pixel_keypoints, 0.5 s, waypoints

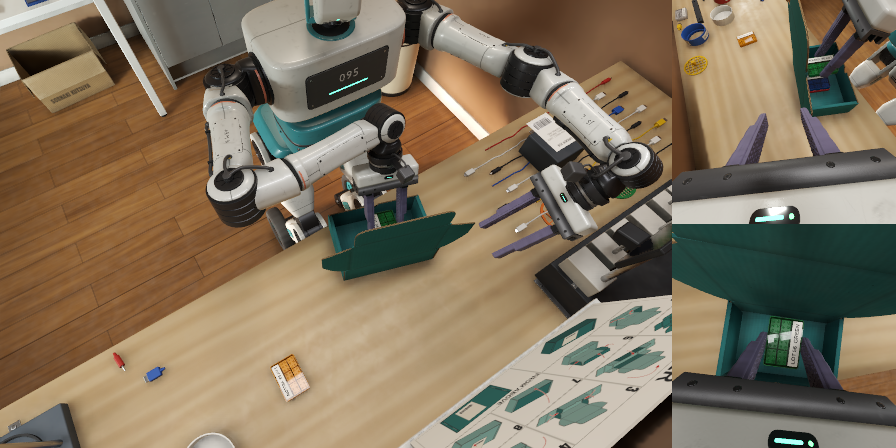R 114 3 904, 9 74 67, -97 22 -11, 57. L 317 29 789, -63 47 62, -25 -87 42, 56. Base. Camera 929, 0 -44 -90

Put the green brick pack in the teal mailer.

R547446521561501519532511520 L713476500 B500500500
